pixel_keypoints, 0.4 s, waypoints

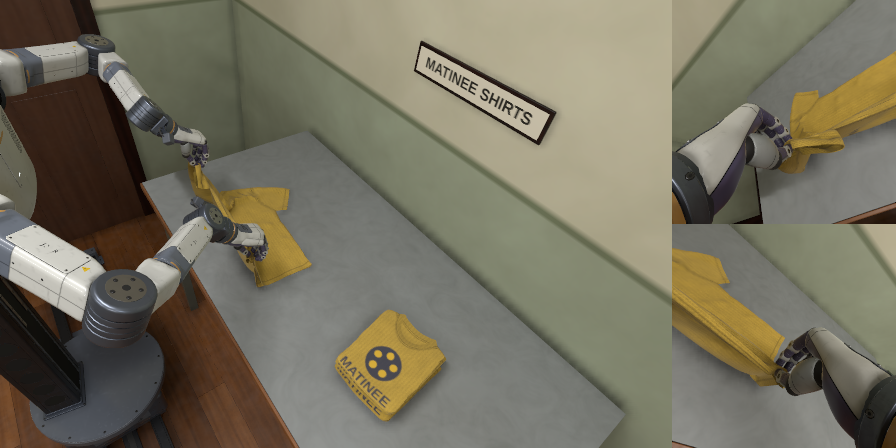R -238 80 1137, -5 68 73, 81 -39 43, 2, tips 17 41 122, 21 57 125, 4 57 125, -12 54 121, -28 56 109. L -426 -186 1258, -8 70 71, -81 37 -45, 0, tips 16 -42 123, 21 -57 125, 4 -56 125, -13 -52 122, -27 -54 109. Base. Camera 1026, 8 -70 -71

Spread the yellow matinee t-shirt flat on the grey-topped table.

R399522513400566511404564508t500508497i500494498m500498499r500501500l500501500 L345383512348433509354430509t500491497i499508497m500502499r500500500l500499500 B500501500
